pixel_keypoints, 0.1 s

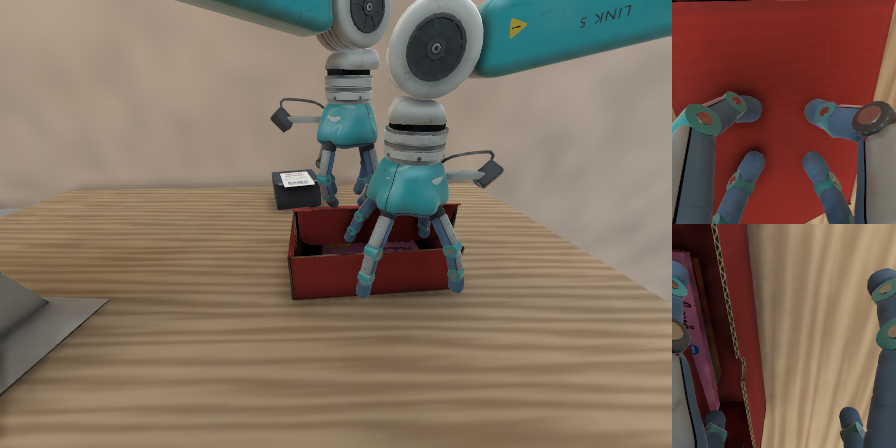R 78 41 316, 0 87 50, -66 38 -65, 126, tips 0 -78 121, 72 0 123, 0 72 123, -76 0 122. L 16 -49 385, 1 86 51, -75 -33 57, 43, tips 0 28 123, 29 0 125, 0 -29 125, -28 0 124. Base. Head 0 28. Camera 1061, 0 -88 -47

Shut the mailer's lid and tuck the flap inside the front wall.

R575403497585507503525586510t500504501i500500501m500500501r493500495 L512334503493450510530470493t500500500i515500501m500489501r500500500 B500500500
